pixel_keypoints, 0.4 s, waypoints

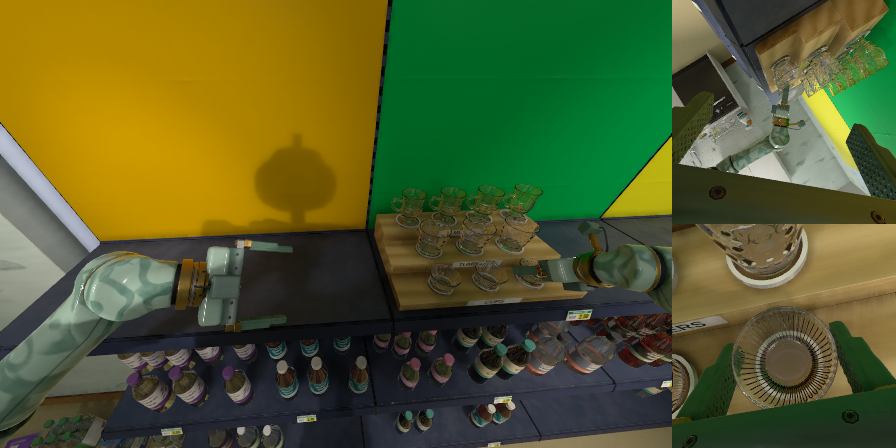R 509 117 579, -5 20 98, 100 -6 6, 72. L -97 106 399, 84 14 53, 6 -98 17, 110. Base. Camera 499, 0 -80 -60

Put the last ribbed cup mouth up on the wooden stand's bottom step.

R747567500675569499714565501 L368587500448531501441646499 B500500500
